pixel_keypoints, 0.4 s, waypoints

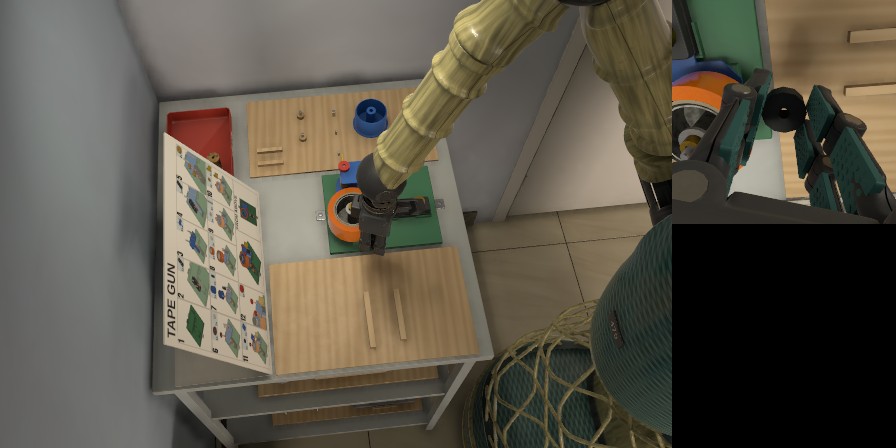R 78 27 1314, 0 47 88, -26 85 -45, 31. Base. Camera 1286, -1 -46 -89

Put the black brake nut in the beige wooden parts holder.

R546512533546539528538562533 B500500500
